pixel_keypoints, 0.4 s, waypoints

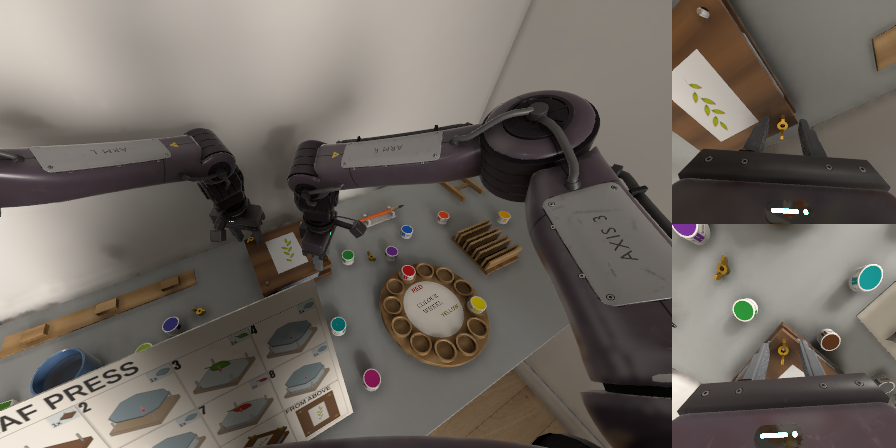R -34 84 640, 0 68 74, -29 70 -65, 42. L -231 37 680, 1 58 81, -99 -12 9, 42. Base. Camera 601, 0 -68 -74

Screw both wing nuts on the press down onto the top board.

R483501502478536496493560507 L405476506404529475423509528 B500500500
